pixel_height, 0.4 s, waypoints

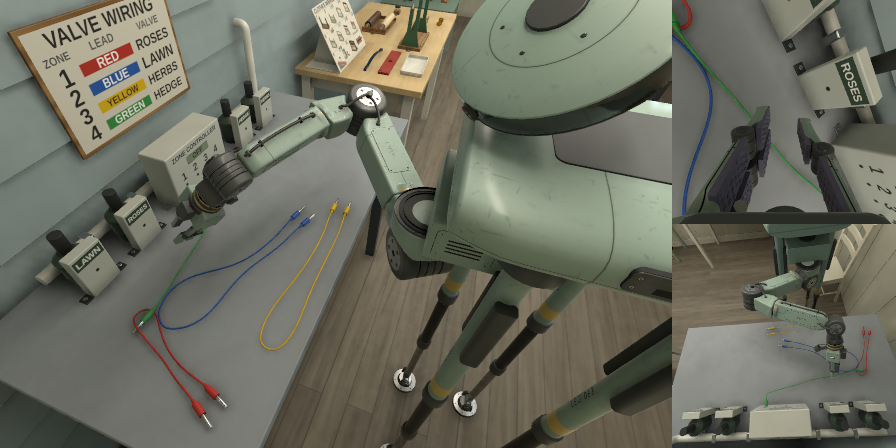R -342 615 560, -62 77 14, -50 -53 68, 28. Base. Camera 726, 2 72 69, 100 -3 0

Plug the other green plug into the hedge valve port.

R156263100497463457500 B500500500
